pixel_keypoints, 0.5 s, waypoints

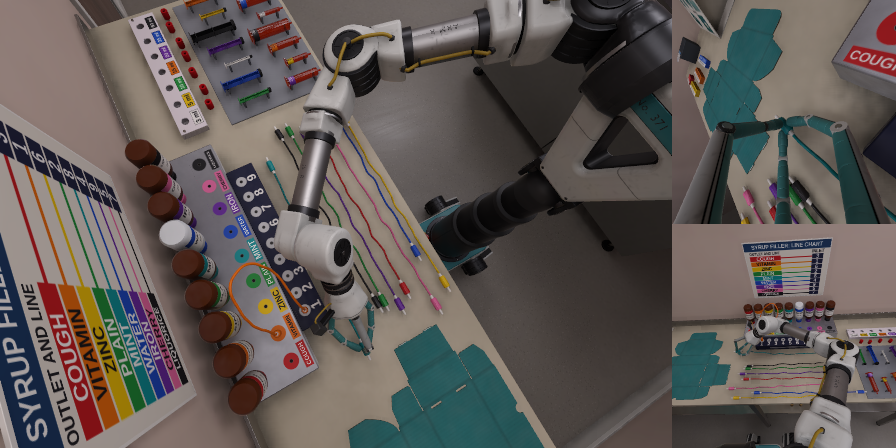R 62 271 692, 27 79 55, -38 -44 81, 9, tips 0 -8 198, 11 5 199, -11 4 199. Base. Camera 784, 7 -26 -96

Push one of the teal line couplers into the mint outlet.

R507578426513637458505630439t500508497i481494492m520493492
